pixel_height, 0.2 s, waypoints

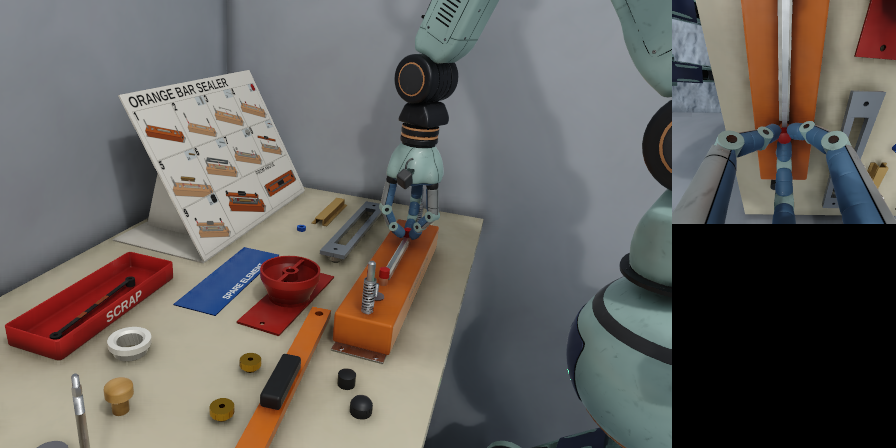R 147 362 866, 1 100 0, -66 1 75, 9, tips 0 -12 146, 12 6 146, -10 6 146. Base. Camera 437, 3 38 92, 100 -7 0

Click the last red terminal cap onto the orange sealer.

R407230071499501501491t500512494i484491490m516492490 B500500500
